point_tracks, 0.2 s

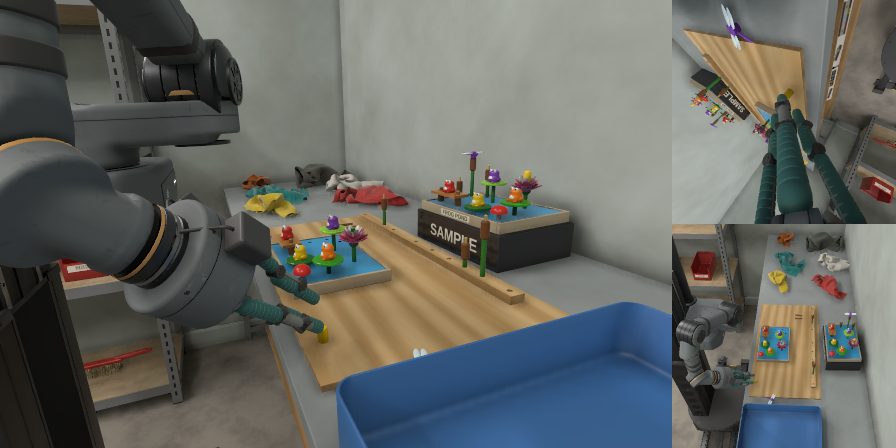R -39 108 451, 52 43 74, -28 90 -33, 27. Base. Camera 279, -5 -96 -26
0: (230.5, 280.8, 0.363)
1: (308.8, 293.6, 0.459)
2: (296.9, 331.4, 0.443)
base: (0.000, 0.000, 0.000)

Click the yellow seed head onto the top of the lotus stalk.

0: (243.3, 263.6, 0.368)
1: (311.6, 291.7, 0.464)
2: (298.8, 328.0, 0.443)
